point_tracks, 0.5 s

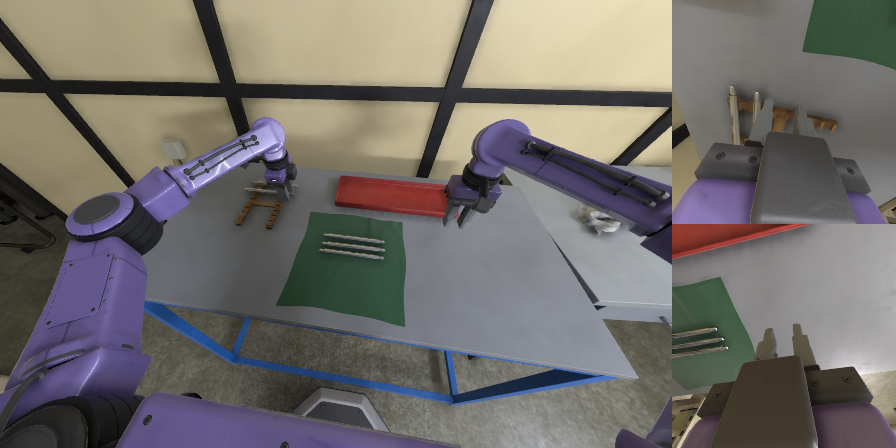R 300 -7 568, 0 67 74, 99 12 -10, 26. L -156 -97 710, 3 56 83, -16 82 -54, 31. Base. Head 8 48. Camera 529, 0 -67 -74
0: (475.3, 182.0, 0.479)
1: (443.8, 219.1, 0.571)
2: (462.7, 221.2, 0.566)
10: (276.5, 163.0, 0.610)
11: (283.6, 198.7, 0.696)
12: (288.1, 186.5, 0.724)
base: (0.000, 0.000, 0.000)
head: (0.138, 0.837)

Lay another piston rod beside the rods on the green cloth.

0: (475.3, 182.2, 0.479)
1: (443.8, 219.2, 0.571)
2: (462.7, 221.3, 0.566)
10: (251.4, 154.9, 0.642)
11: (261.5, 189.0, 0.732)
12: (266.7, 176.6, 0.759)
head: (0.138, 0.836)
